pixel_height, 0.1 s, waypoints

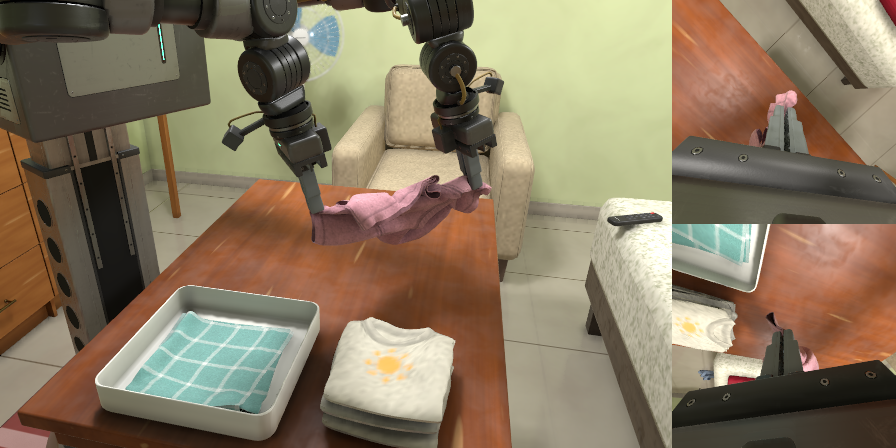R -34 318 730, 23 97 8, -33 0 94, 3. L 231 319 825, 32 94 12, 35 0 -94, 3. Camera 510, 0 44 90, 100 0 0

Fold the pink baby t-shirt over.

R309194208499490503498 L466165208500493501497
